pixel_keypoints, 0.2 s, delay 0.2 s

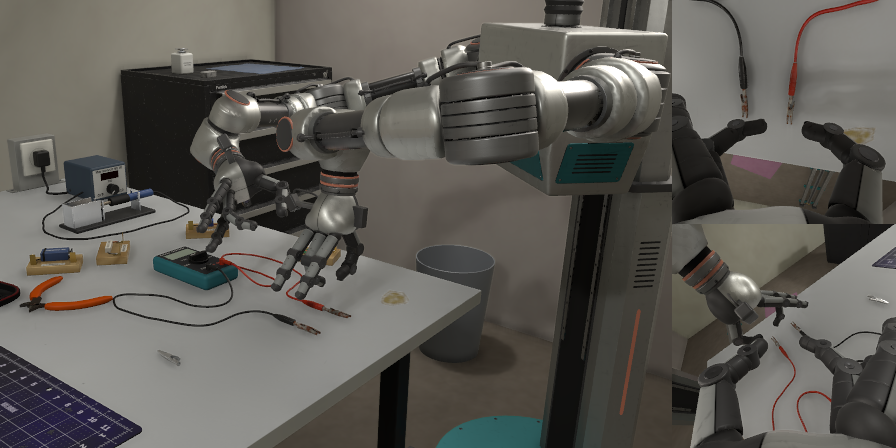R -118 -13 1146, 47 59 -66, -87 41 -26, 36, tips 0 -28 144, 23 102 129, 0 26 147, -23 100 132. L -9 93 1097, -9 97 22, 60 -13 79, 36, tips 0 28 129, 23 -102 129, 0 -26 131, -23 -102 129. Base. Camera 1249, 2 -95 -31

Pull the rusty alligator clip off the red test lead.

R401428500443478499415496500t500501500i500500500m500500500r500504496 L501483501504588499486597504t500493500i500499500m500505500r500499500 B500500500
